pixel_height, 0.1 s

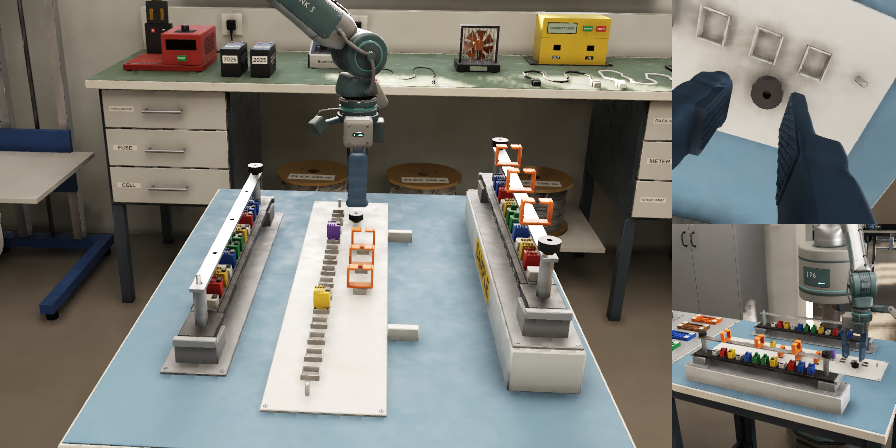R 40 457 1268, 0 100 0, 1 0 100, 36. Base. Camera 504, 0 38 93, 100 -1 0

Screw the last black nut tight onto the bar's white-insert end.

R356196041500500500500 B500500500
